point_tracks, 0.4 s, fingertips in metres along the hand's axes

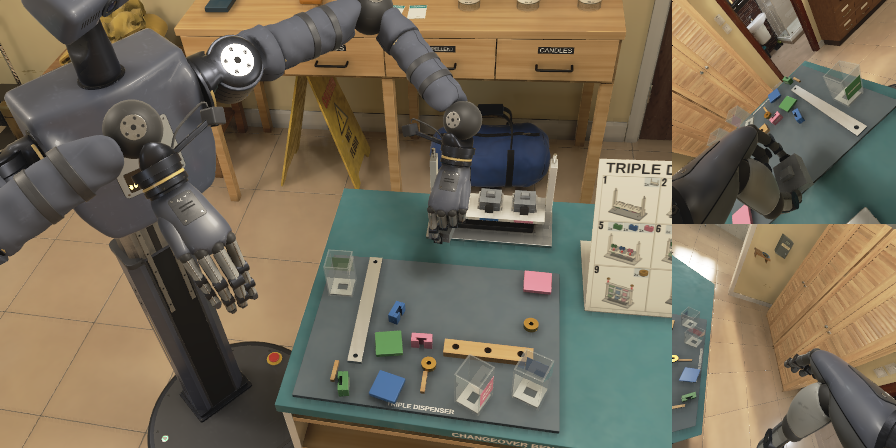R -152 63 937, 12 71 70, 63 49 -60, 96, tips 15 -12 123, 21 106 124, 4 106 125, -13 107 122, -28 104 102. L 215 6 1398, 13 68 72, 37 -71 60, 30, tips 15 -16 124, 16 -77 126, 6 -45 63, -10 -43 56, -22 -42 51. Base. Camera 1123, -12 -71 -70
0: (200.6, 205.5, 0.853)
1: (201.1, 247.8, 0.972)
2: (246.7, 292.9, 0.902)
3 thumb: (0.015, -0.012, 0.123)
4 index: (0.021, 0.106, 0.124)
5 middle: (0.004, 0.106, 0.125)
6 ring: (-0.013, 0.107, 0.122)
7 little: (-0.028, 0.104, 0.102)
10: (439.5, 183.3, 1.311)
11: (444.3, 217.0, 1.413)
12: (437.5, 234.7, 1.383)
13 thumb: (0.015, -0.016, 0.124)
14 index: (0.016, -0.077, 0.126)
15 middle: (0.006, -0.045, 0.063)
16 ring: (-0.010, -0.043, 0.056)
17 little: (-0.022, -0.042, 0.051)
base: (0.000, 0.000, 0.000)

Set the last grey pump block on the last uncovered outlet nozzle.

0: (200.5, 205.6, 0.853)
1: (201.0, 247.9, 0.972)
2: (246.5, 293.0, 0.902)
10: (453.0, 152.4, 1.388)
11: (454.4, 188.5, 1.487)
12: (452.1, 200.1, 1.465)
13 thumb: (0.016, -0.033, 0.121)
14 index: (0.017, -0.059, 0.122)
15 middle: (0.006, -0.044, 0.063)
17 little: (-0.021, -0.042, 0.051)
